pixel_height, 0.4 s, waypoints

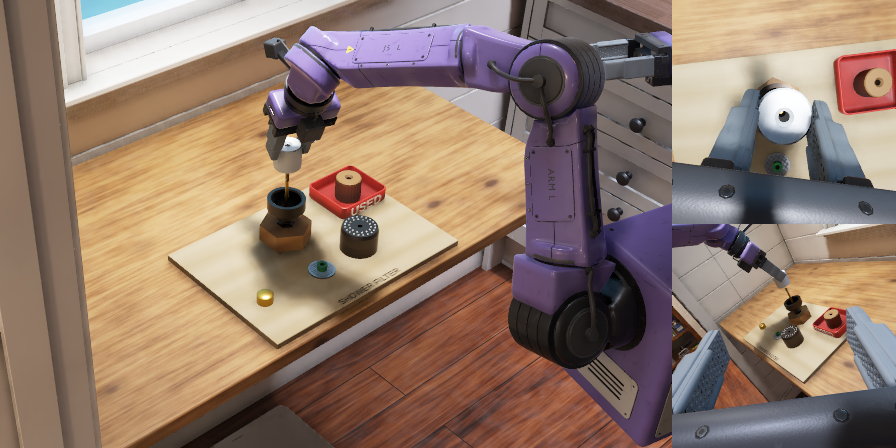R 445 806 1514, -98 10 -14, -11 26 96, 94. L -23 909 1401, -19 90 39, 90 0 43, 39. Base. Camera 1095, 3 60 80, 100 -5 0

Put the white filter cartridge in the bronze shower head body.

R599061289 L287155165500501500492 B500500500
